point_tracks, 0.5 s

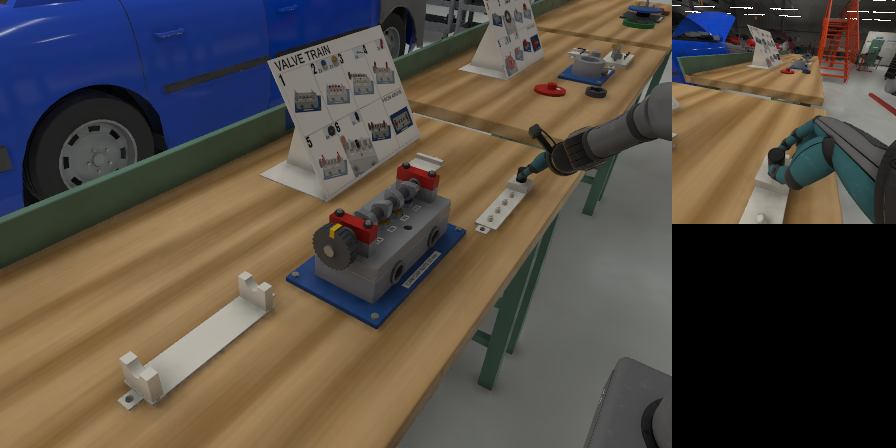R 410 -111 1075, -49 39 78, 68 -40 62, 6, tips 12 27 103, 16 54 105, 5 37 59. Base. Camera 1388, 3 -83 -56
0: (571.3, 143.8, 0.981)
1: (521.0, 174.0, 1.067)
2: (526.2, 170.1, 1.083)
3: (0.012, 0.027, 0.103)
4: (0.016, 0.054, 0.105)
5: (0.005, 0.037, 0.059)
base: (0.000, 0.000, 0.000)

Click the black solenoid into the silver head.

0: (574.5, 126.0, 0.950)
1: (523.1, 158.1, 1.038)
2: (527.2, 155.1, 1.050)
3: (0.017, 0.052, 0.092)
4: (0.018, 0.027, 0.093)
5: (0.005, 0.037, 0.054)
